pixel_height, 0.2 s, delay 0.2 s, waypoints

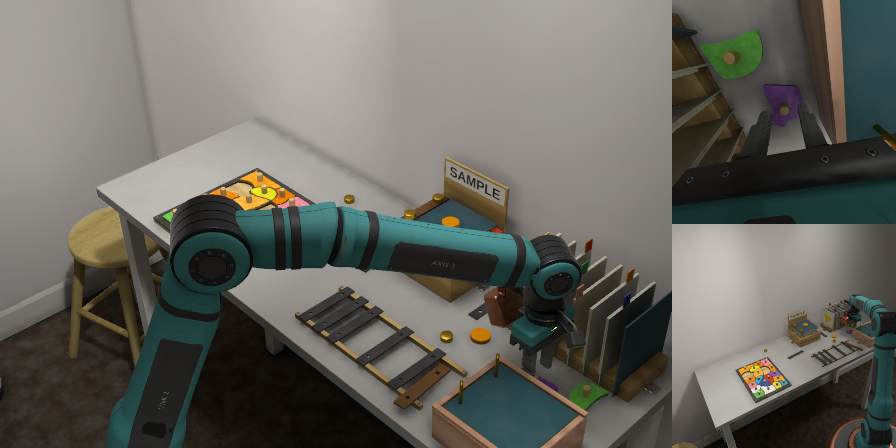R 312 1162 1173, 0 100 0, -78 0 -63, 36. Base. Camera 1212, -2 58 81, 100 4 0

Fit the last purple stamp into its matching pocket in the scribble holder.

R536365050 B500500500
